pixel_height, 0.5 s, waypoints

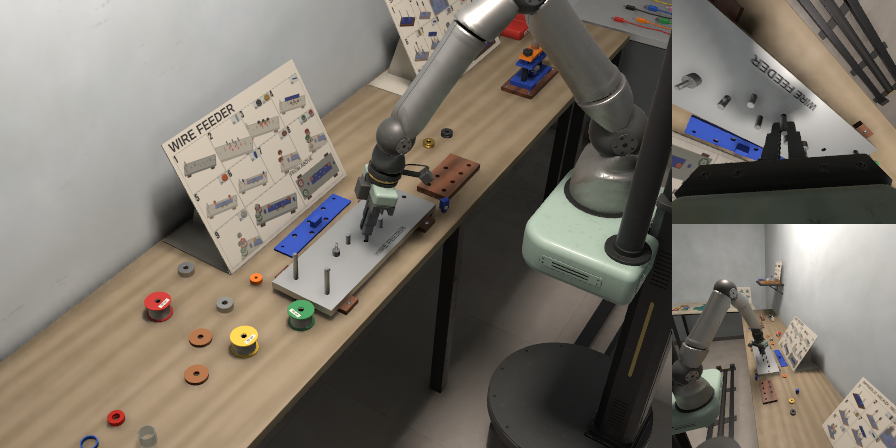R 61 1135 1394, -23 97 -4, 18 0 -98, 9. Base. Camera 1201, 0 63 78, 100 0 0

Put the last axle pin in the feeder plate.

R365230054500500500491
